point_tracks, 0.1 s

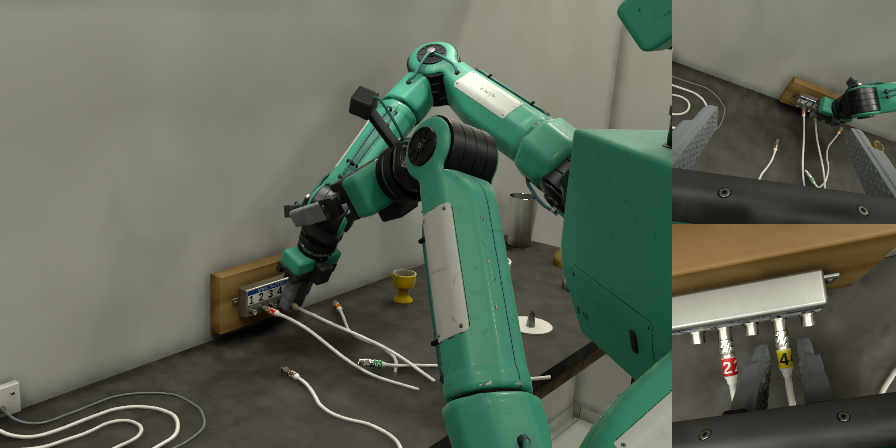R -81 143 1489, -35 80 50, 66 -17 73, 24. L -1 -36 982, -57 16 81, 69 -45 57, 110. Camera 605, 4 -96 -26
0: (312.8, 249.7, 1.429)
1: (282.9, 303.0, 1.473)
2: (299.3, 297.3, 1.505)
10: (396.2, 173.8, 0.885)
11: (369.7, 171.9, 1.019)
12: (296.5, 217.8, 0.945)

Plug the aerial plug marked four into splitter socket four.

0: (312.7, 249.7, 1.429)
1: (280.5, 303.9, 1.468)
2: (301.6, 296.6, 1.509)
10: (396.0, 174.0, 0.885)
11: (369.5, 172.0, 1.019)
12: (296.3, 217.9, 0.945)
